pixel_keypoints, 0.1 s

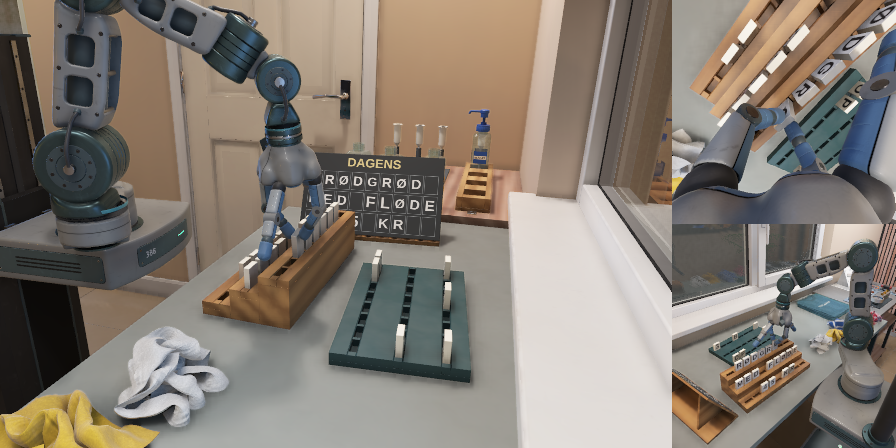R -71 10 901, 8 91 41, 95 5 -31, 6, tips 0 -11 158, 126 0 136, 0 14 159, -126 0 136. Base. Camera 449, 1 -94 -33

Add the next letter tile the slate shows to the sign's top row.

R454413515455510506465510508t500506497i500500500m500492496r500500500 B500500500
